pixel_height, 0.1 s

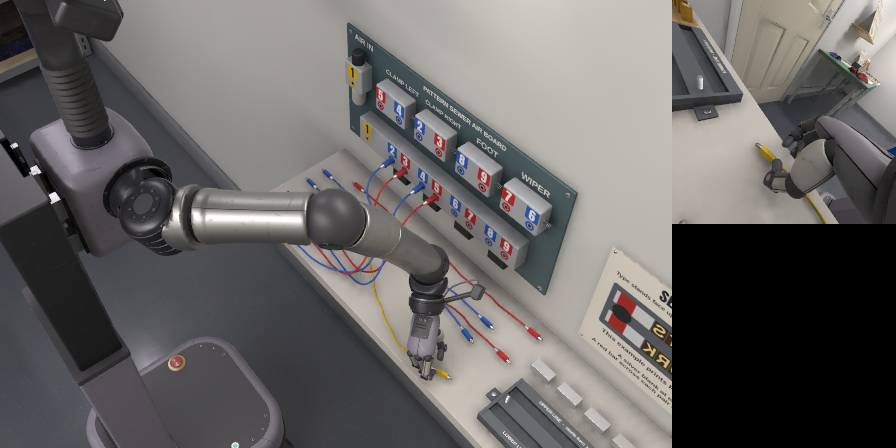R 139 1250 677, 28 95 -14, -46 0 -89, 11, tips 14 23 91, 14 56 91, 5 37 62, -8 34 55. Base. Camera 1269, -3 77 63, 100 4 0

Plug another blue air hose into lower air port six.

R428360030500500500501t500500500i500500500m500500500r500500500
